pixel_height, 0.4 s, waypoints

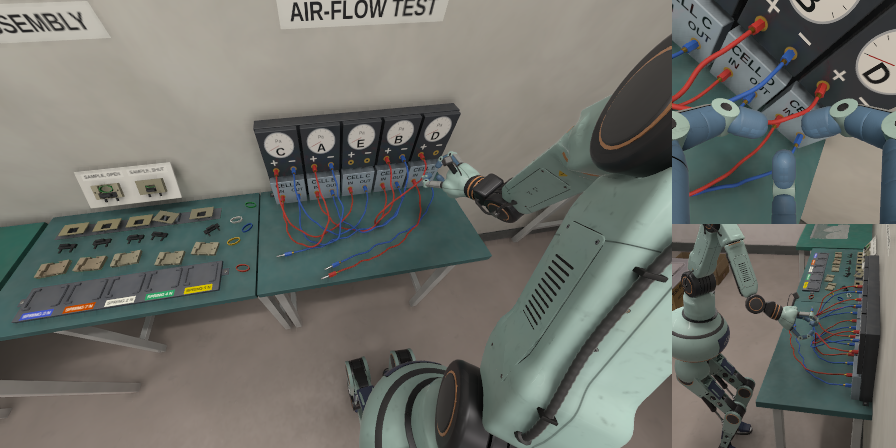R 302 466 535, -29 44 85, 91 -14 38, 27, tips 0 -21 133, 19 11 133, -19 11 133. Base. Head -10 54. Camera 693, 0 81 59, 100 0 0

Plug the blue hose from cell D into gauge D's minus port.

R400199220488460481501t500499499i500500500m500500500 B500500500 E499499
